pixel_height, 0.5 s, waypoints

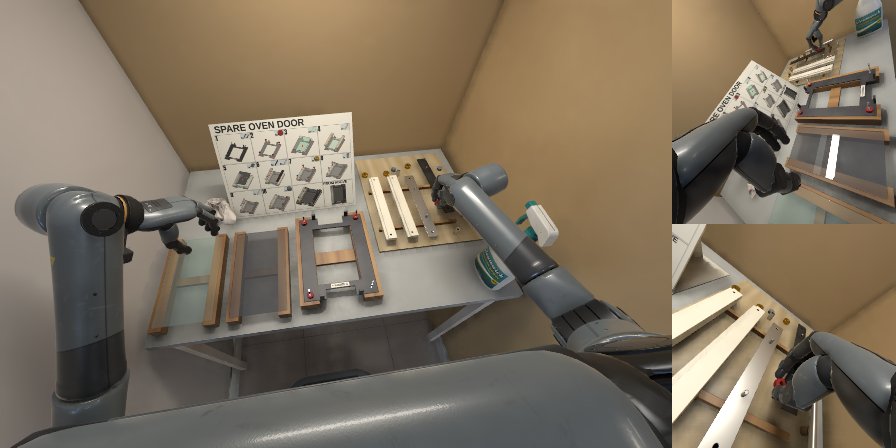R 328 629 529, 0 100 0, -7 0 100, 10, tips 17 32 124, 25 59 125, 6 58 125, -13 42 59. L -295 468 289, 0 100 0, -60 1 -80, 45, tips 17 -16 124, 26 -78 124, 6 -78 124, -15 -78 121. Base. Camera 674, 0 82 57, 100 0 0

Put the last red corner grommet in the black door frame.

R429206098500474500490t500507498i500496499m500497498r500500500 L197237207i500500500m500500500r500500500 B500500500
